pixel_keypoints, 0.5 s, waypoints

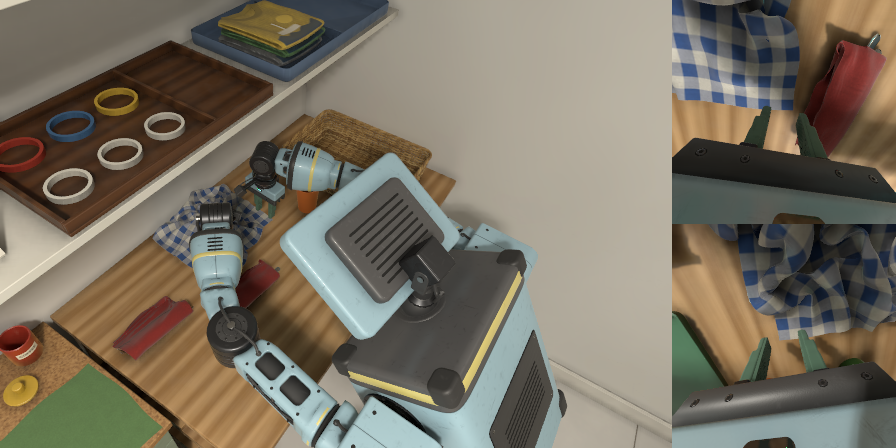R -215 -42 1385, -11 65 75, -82 -49 30, 39. L -303 120 1229, -10 65 75, 82 48 -30, 36. Base. Camera 1867, 7 -67 -74

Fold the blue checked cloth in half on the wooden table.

R429438504435485505422474503 L385526503395575503381559503 B500500500
